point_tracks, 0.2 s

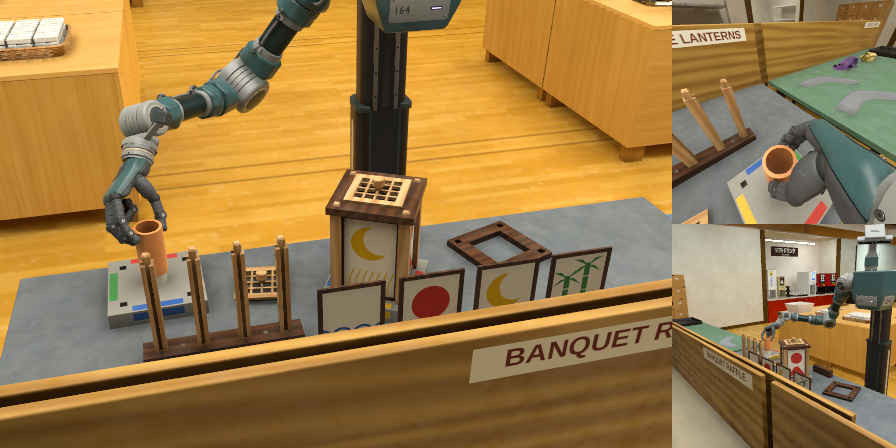R -345 13 1267, 43 90 6, -68 37 -63, 45, tips 14 16 124, 24 76 126, 6 76 125, -10 43 55, -22 42 51. Base. Camera 800, 0 -86 -51
0: (115.6, 170.7, 1.260)
1: (160.6, 223.6, 1.288)
2: (130.0, 237.2, 1.247)
3: (0.014, 0.016, 0.124)
4: (0.024, 0.076, 0.126)
5: (0.006, 0.076, 0.125)
6: (-0.010, 0.043, 0.055)
7: (-0.022, 0.042, 0.051)
base: (0.000, 0.000, 0.000)

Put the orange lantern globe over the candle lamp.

0: (116.9, 177.0, 1.267)
1: (158.2, 231.0, 1.290)
2: (134.6, 241.6, 1.258)
3: (0.015, 0.031, 0.122)
4: (0.023, 0.069, 0.125)
5: (0.005, 0.068, 0.123)
7: (-0.021, 0.042, 0.051)
